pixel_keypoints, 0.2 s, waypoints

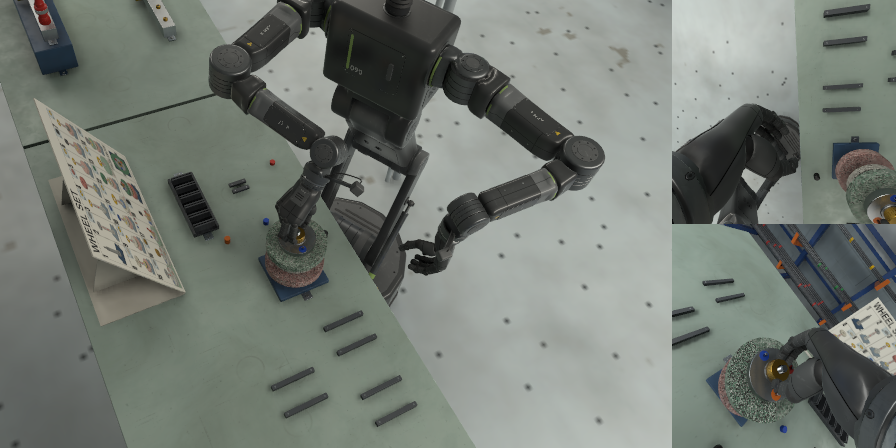R -92 20 1503, -12 56 82, -63 60 -50, 28, tips 14 25 124, 24 67 126, 6 67 125, -10 41 57, -21 41 52. L 173 77 1486, -75 5 66, -48 -73 -48, 40, tips 15 -19 124, 21 -74 125, 4 -75 125, -12 -75 122, -28 -77 109. Base. Camera 2294, 11 -56 -82

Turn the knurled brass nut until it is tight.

R464467500466506497456516503t504529490i497483495m500486495r499501499l500501499 L616545500567535501576558499t500500500i500501500m500500500r500501500l500500500 B500500500
